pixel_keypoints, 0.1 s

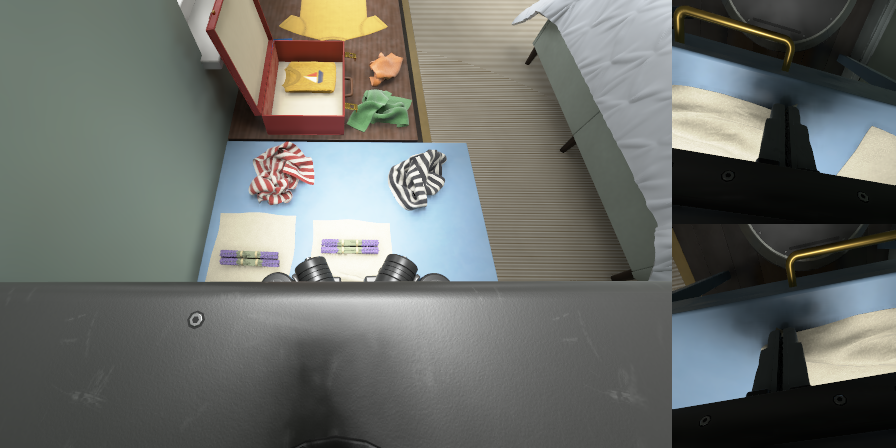R 127 194 774, 0 40 92, -100 3 -1, 2. L -43 199 771, 0 41 91, -100 2 -1, 2. Base. Head 0 66. Camera 1618, 0 -41 -91

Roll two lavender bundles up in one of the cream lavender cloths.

R551590503549602503538603503 L481593504478605503489605503 B500500500
